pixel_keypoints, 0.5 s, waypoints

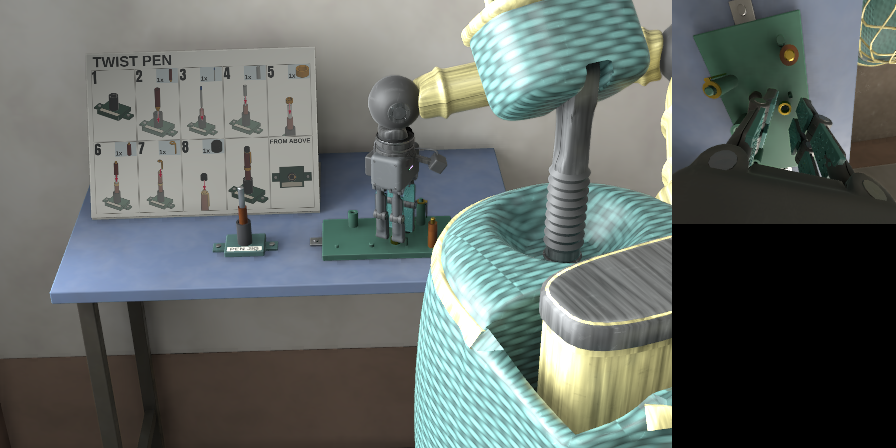R 102 1 1924, 3 86 52, -46 47 -75, 27. Camera 1049, -3 -85 -52

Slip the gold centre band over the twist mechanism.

R558419503563500504552519503
